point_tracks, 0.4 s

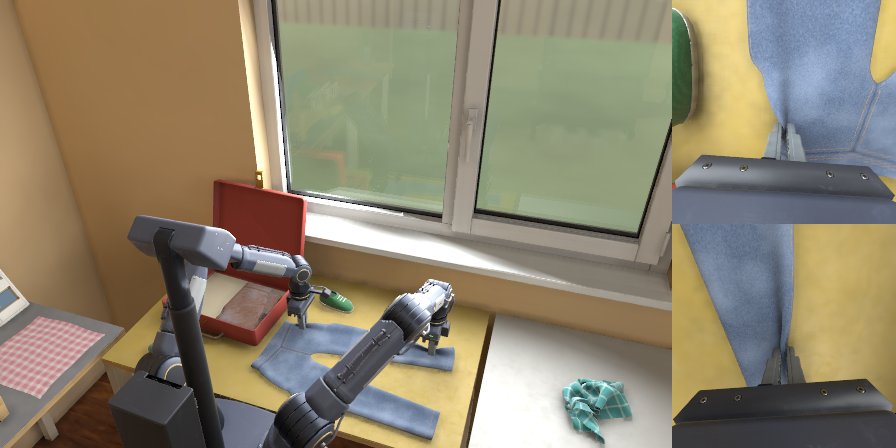R 297 387 1703, 3 85 52, 36 -50 79, 8. L -108 329 1819, 3 85 52, -36 50 -79, 7. Base. Camera 1245, -3 -85 -52
0: (433.9, 319.0, 1.640)
1: (430.3, 351.7, 1.692)
2: (432.3, 345.7, 1.714)
10: (299.6, 294.3, 1.756)
11: (300.5, 325.6, 1.808)
12: (303.7, 320.4, 1.829)
base: (0.000, 0.000, 0.000)

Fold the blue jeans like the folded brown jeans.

0: (433.5, 321.4, 1.636)
1: (430.0, 354.1, 1.688)
2: (431.9, 348.1, 1.709)
10: (298.9, 296.3, 1.752)
11: (299.4, 327.6, 1.804)
12: (302.7, 322.2, 1.826)
